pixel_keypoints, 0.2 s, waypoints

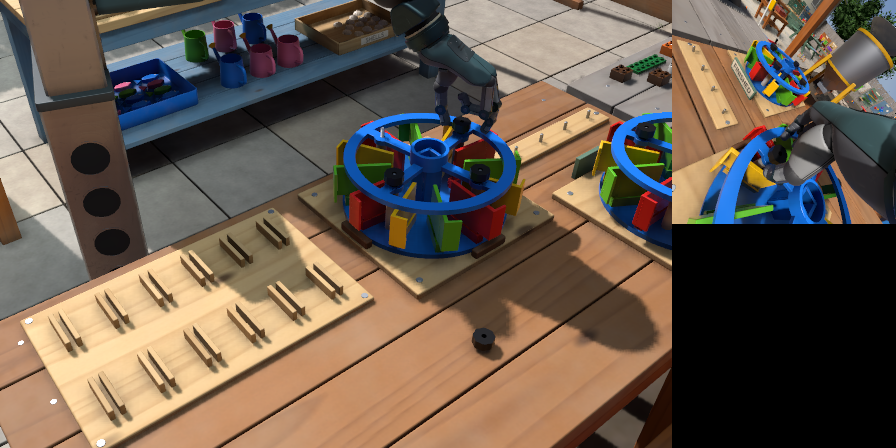R 196 -155 1080, 4 79 62, 90 24 -37, 30, tips 15 16 124, 15 77 125, 6 44 74. Base. Camera 680, 0 -77 -64

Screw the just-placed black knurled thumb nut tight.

R619229506615342498644342494t500500500m500500500 B500500500
